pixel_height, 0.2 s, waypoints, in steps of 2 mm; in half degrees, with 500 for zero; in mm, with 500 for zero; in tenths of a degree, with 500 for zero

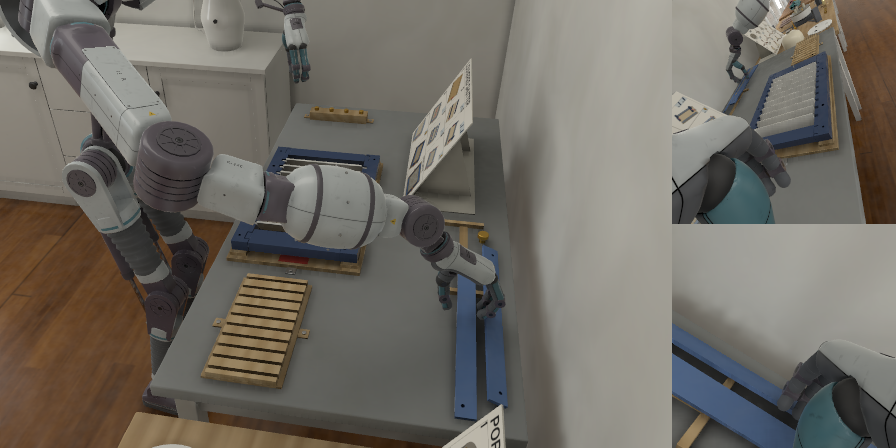R 271 885 928, 1 100 4, 99 0 -17, 50, tips 21 23 153, 30 93 154, 6 94 154. L -121 744 1805, 1 100 0, -31 0 95, 50, tips 22 -23 153, 29 -93 155, 6 -93 154. Base. Camera 1736, 0 59 81, 100 0 0

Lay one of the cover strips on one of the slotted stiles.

R464307419500500500501t500500500i500500500 L295071496500500500501t500500500
